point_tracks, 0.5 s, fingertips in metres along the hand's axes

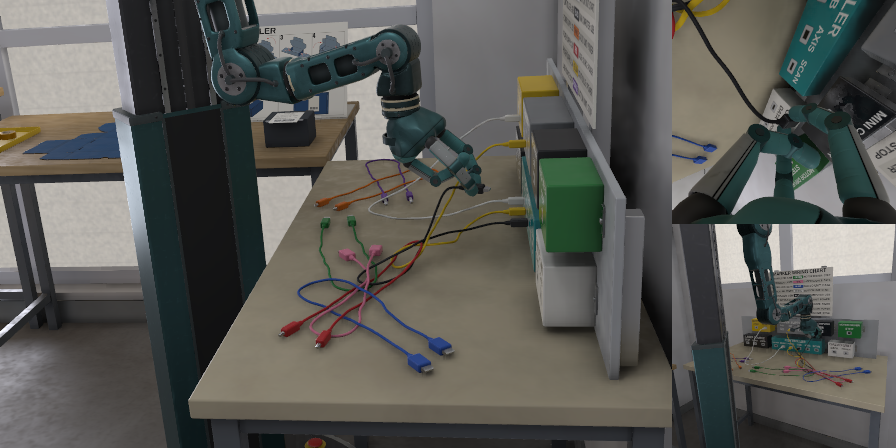R 204 -55 1341, 69 72 3, 65 -61 -46, 24, tips 0 29 107, 13 8 151, -13 8 151. Base. Camera 554, -7 -94 -33
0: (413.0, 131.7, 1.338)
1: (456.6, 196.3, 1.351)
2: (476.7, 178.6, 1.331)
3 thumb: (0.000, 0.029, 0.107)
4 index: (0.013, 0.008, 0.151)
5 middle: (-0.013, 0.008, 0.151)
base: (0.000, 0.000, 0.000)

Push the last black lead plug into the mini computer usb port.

0: (444.1, 125.4, 1.324)
1: (492.4, 185.0, 1.344)
2: (505.9, 172.6, 1.335)
4 index: (-0.004, -0.003, 0.139)
5 middle: (0.004, -0.003, 0.139)
